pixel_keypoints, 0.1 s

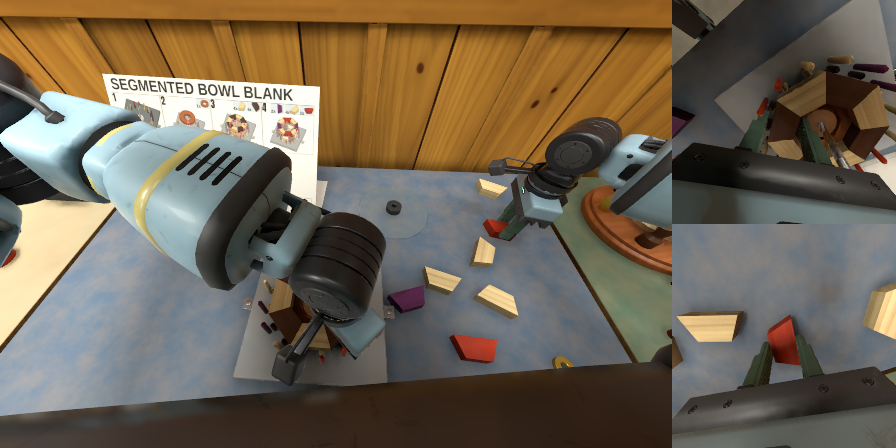R 378 6 536, 0 60 80, 30 -76 57, 33. L 3 162 378, 0 60 80, -66 -60 45, 43. Base. Head -4 53. Camera 456, 0 -61 -80

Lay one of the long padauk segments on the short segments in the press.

R709435464671508475669485467 L501599430486620453516673443 E501499
